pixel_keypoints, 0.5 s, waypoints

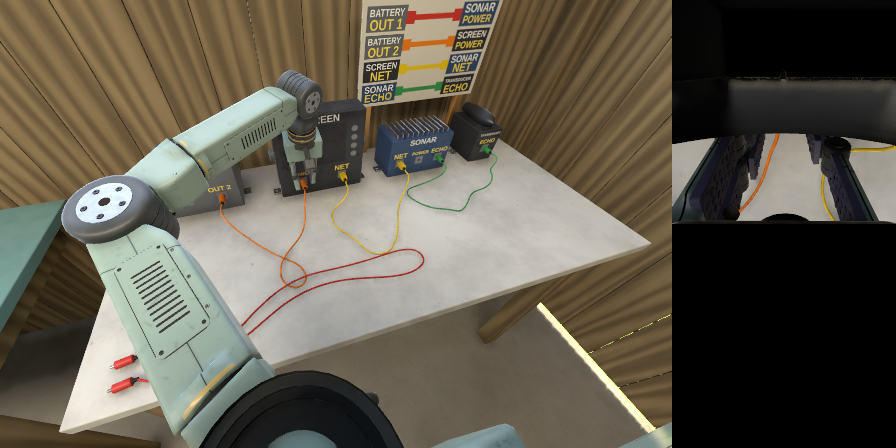R -86 -125 722, -6 52 85, 96 -21 20, 32. Base. Head -17 47. Camera 1321, 0 -69 -73

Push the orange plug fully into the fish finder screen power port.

R466389517459439514477434514
